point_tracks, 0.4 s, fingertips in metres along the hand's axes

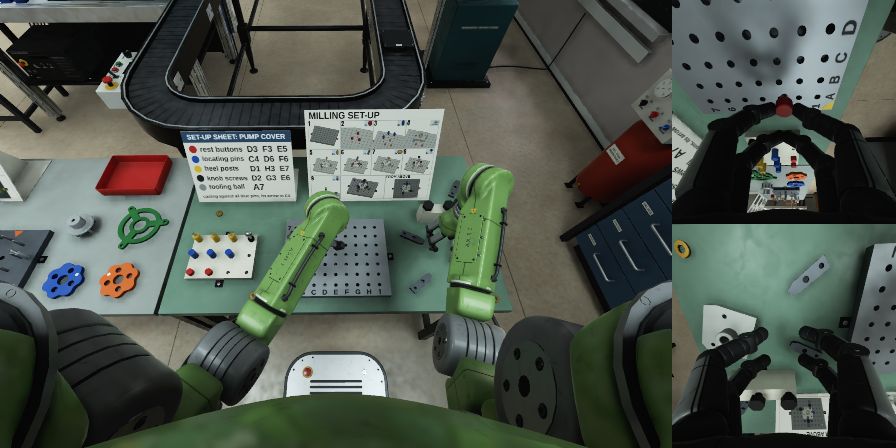R 299 51 767, 0 50 87, -100 0 0, 34, tips 18 -25 146, 18 25 147, -18 25 147, -18 -25 147. L -108 92 770, -35 45 82, -7 86 -50, 14, tips 18 15 146, 18 -15 146, -18 -5 146, -18 5 146. Base. Head 0 60. Camera 810, 0 -50 -87
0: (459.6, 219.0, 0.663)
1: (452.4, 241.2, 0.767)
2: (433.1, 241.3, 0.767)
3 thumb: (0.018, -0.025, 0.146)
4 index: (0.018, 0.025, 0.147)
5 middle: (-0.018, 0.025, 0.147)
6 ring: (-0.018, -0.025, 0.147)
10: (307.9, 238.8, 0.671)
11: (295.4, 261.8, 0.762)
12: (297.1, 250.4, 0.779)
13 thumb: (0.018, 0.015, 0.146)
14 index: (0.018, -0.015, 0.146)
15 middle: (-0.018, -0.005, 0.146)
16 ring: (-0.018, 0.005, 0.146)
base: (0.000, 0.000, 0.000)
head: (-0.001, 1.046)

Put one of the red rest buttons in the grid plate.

0: (459.9, 219.1, 0.663)
1: (452.7, 241.3, 0.767)
2: (433.2, 241.3, 0.767)
10: (331.4, 243.4, 0.696)
11: (317.1, 259.2, 0.795)
12: (319.7, 253.0, 0.805)
13 thumb: (0.018, 0.003, 0.141)
14 index: (0.018, 0.004, 0.138)
15 middle: (-0.018, 0.012, 0.136)
16 ring: (-0.018, -0.012, 0.136)
head: (-0.001, 1.045)
